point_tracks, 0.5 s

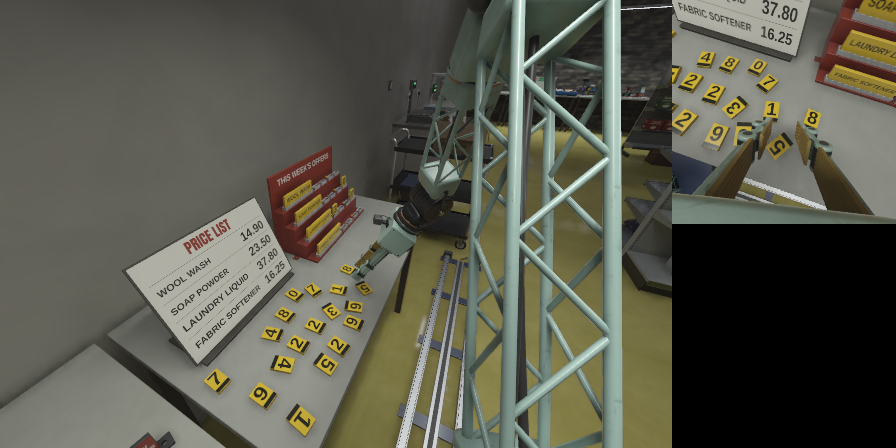R 82 152 887, -50 64 58, 28 -52 81, 47. Base. Head -23 32. Camera 689, 0 -85 -53
0: (380.3, 246.9, 0.817)
1: (357.0, 274.3, 0.860)
2: (361.1, 261.4, 0.914)
base: (0.000, 0.000, 0.000)
head: (-0.403, 0.557)

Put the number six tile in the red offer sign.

0: (377.9, 268.0, 0.759)
1: (356.8, 299.9, 0.796)
2: (359.0, 284.2, 0.851)
